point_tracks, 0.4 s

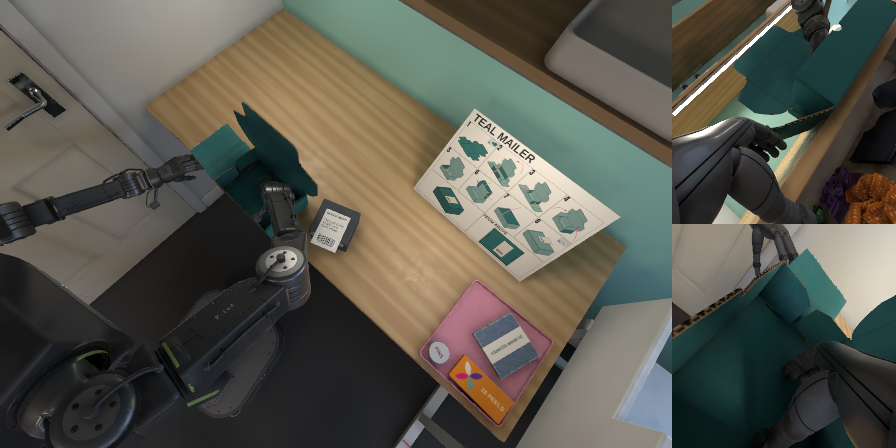R -211 -89 1013, 7 26 96, -61 -75 25, 77, tips 12 -7 104, 17 82 106, 3 83 105, -10 86 102, -23 85 87. L -457 -173 1050, 56 -17 81, -72 39 58, 68, tips 12 2 104, 18 -80 105, 4 -79 105, -10 -80 102, -23 -81 89. Base. Camera 1736, 1 -34 -94
0: (258.0, 180.8, 0.898)
1: (278.0, 206.6, 1.002)
2: (260.8, 184.5, 1.025)
3: (0.012, -0.007, 0.104)
4: (0.017, 0.082, 0.106)
5: (0.003, 0.083, 0.105)
6: (-0.010, 0.086, 0.102)
7: (-0.023, 0.085, 0.087)
10: (161.0, 172.2, 0.953)
11: (191.3, 177.1, 1.075)
12: (203.7, 164.1, 1.025)
13: (0.012, 0.002, 0.104)
14: (0.018, -0.080, 0.105)
15: (0.004, -0.079, 0.105)
16: (-0.010, -0.080, 0.102)
17: (-0.023, -0.081, 0.089)
base: (0.000, 0.000, 0.000)

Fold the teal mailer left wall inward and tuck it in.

0: (259.0, 183.3, 0.906)
1: (278.5, 208.4, 1.010)
2: (261.4, 186.6, 1.034)
3: (0.012, -0.006, 0.105)
4: (0.017, 0.084, 0.105)
5: (0.003, 0.085, 0.105)
7: (-0.023, 0.085, 0.088)
10: (155.4, 162.0, 0.906)
11: (186.6, 164.8, 1.029)
12: (202.4, 159.9, 0.977)
13: (0.013, 0.002, 0.104)
15: (0.003, -0.081, 0.105)
17: (-0.023, -0.081, 0.090)
